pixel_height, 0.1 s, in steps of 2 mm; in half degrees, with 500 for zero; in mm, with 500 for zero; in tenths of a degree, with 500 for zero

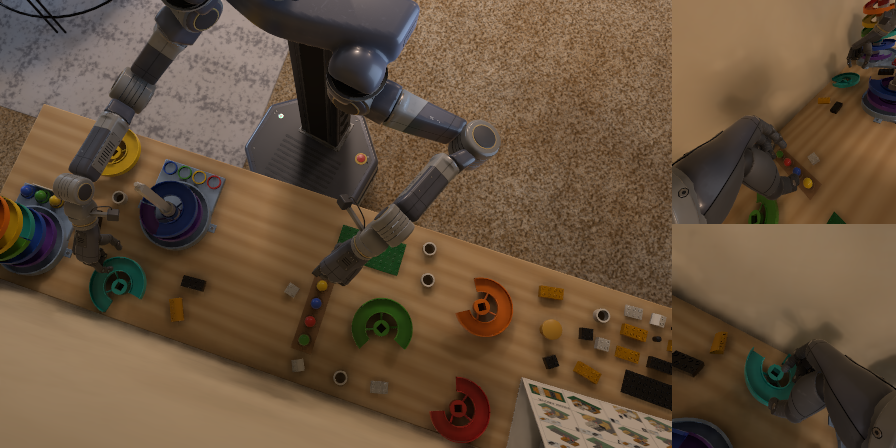R -590 1406 217, 22 97 -10, -31 -2 -95, 27, tips 15 17 124, 15 76 126, 6 44 74, -10 40 66, -22 39 60. L -25 1253 183, -25 96 12, 68 8 73, 27, tips 15 -17 124, 15 -76 126, 7 -43 74, -10 -40 66, -21 -39 59. Base. Camera 2250, 0 98 21, 100 0 0

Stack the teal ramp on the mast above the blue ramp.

R116260407500498503499t500500500i500500500m501500500r500500499l500500500 L325261499500500500501t500500500i500500500m500500500r500499499l500500500
